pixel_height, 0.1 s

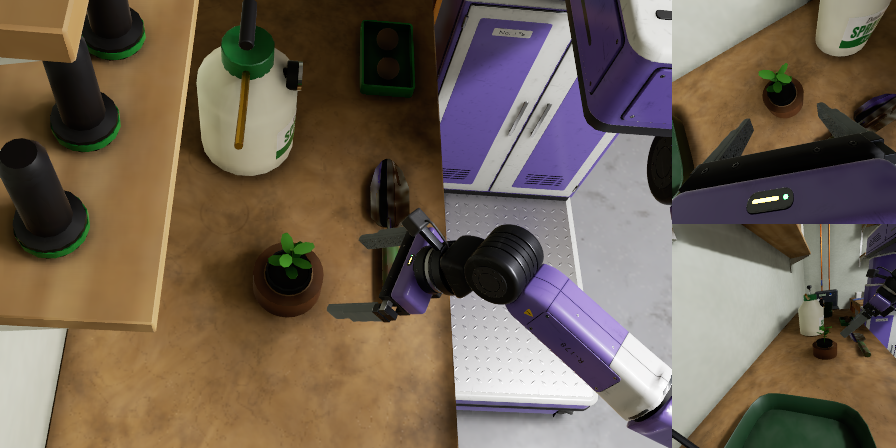R 132 1019 454, -59 77 25, 39 0 92, 110. Camera 1157, 9 88 46, 99 -10 0

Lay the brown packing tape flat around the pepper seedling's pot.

done
